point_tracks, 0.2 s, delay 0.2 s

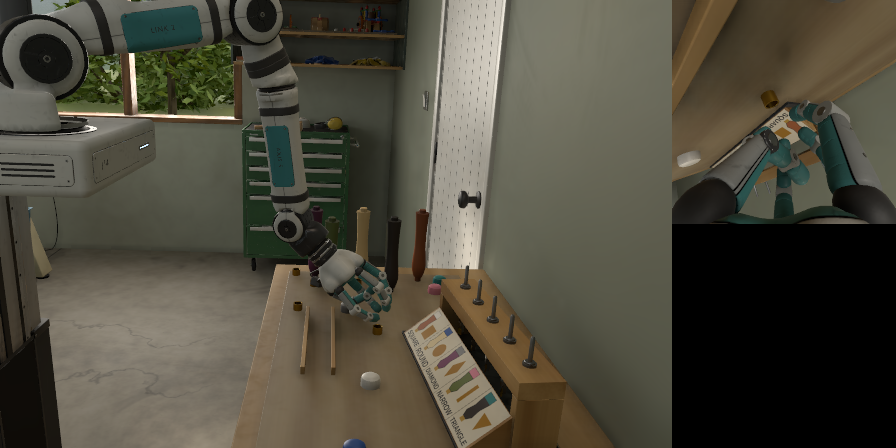R 86 177 1218, 69 72 9, 71 -64 -30, 38, tips 0 28 101, 23 -8 147, 16 22 146, -16 22 146, -23 -7 146. Base. Camera 1418, 3 -96 -27
0: (336.4, 266.8, 1.208)
1: (366.0, 316.0, 1.227)
2: (386.3, 299.3, 1.210)
3: (0.000, 0.028, 0.101)
4: (0.023, -0.008, 0.147)
5: (0.016, 0.022, 0.146)
6: (-0.016, 0.022, 0.146)
7: (-0.023, -0.007, 0.146)
base: (0.000, 0.000, 0.000)

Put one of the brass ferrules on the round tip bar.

0: (337.4, 275.9, 1.213)
1: (366.9, 324.7, 1.232)
2: (387.0, 308.2, 1.215)
3: (0.000, 0.028, 0.100)
5: (0.016, 0.021, 0.146)
6: (-0.016, 0.021, 0.146)
